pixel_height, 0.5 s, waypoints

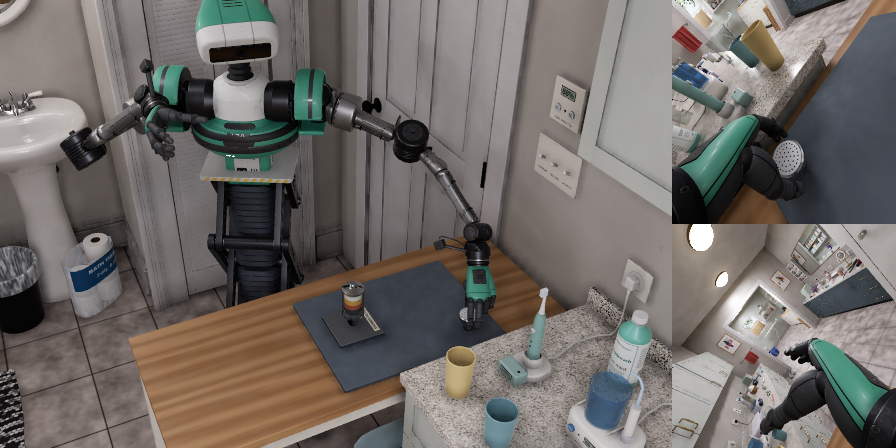R -337 765 1458, 87 0 -49, -49 3 -87, 96, tips 15 -12 123, 21 106 124, 4 106 125, -13 107 122, -28 104 102. L 349 1329 1479, -1 100 2, -1 -2 100, 72, tips 15 -3 124, 23 -90 126, 7 -90 125, -10 -40 66, -22 -39 59. Base. Camera 1390, 0 57 82, 100 1 0

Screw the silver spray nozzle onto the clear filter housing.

R185130625 L469313061500500500475t500486500i500513500m500512500l500500500 B500500500
